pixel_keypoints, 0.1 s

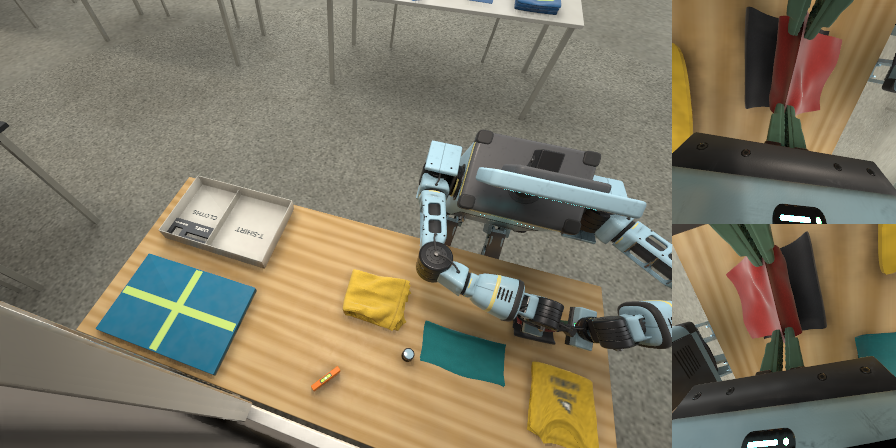R 607 296 1063, 27 30 92, -30 93 -21, 6. L 702 320 1048, -1 22 98, 30 -93 21, 2. Base. Camera 1136, -2 -54 -84

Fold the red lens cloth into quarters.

R694652502685640504683657504 L744674503717659503716665506 B500500500
